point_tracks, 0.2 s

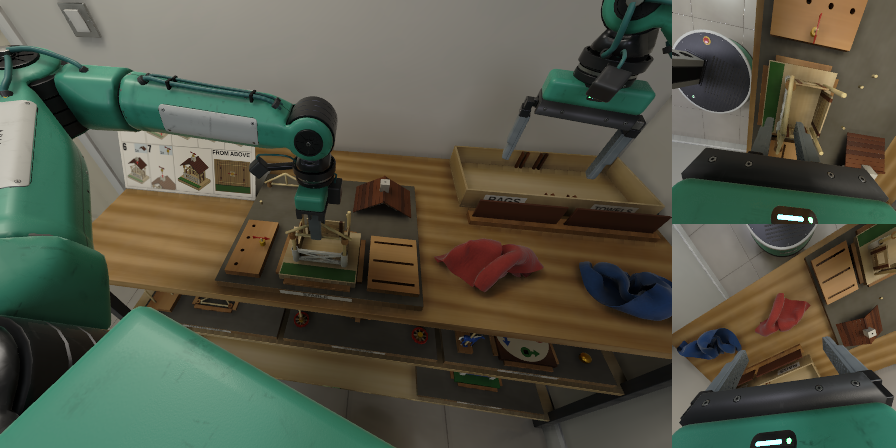R 339 -102 454, 0 69 73, -90 -32 30, 110. L -36 5 568, 0 69 72, 14 -72 68, 30. Camera 573, 0 -69 -72
0: (599.5, 79.1, 0.367)
1: (596.9, 169.4, 0.435)
2: (504.6, 148.8, 0.474)
10: (314.1, 176.7, 0.481)
11: (319.2, 216.6, 0.585)
12: (314.6, 235.0, 0.551)

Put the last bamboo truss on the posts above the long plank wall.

0: (599.5, 79.2, 0.367)
1: (596.9, 169.4, 0.435)
2: (504.6, 148.9, 0.474)
10: (314.0, 175.6, 0.480)
11: (319.2, 215.8, 0.584)
12: (314.5, 234.2, 0.550)
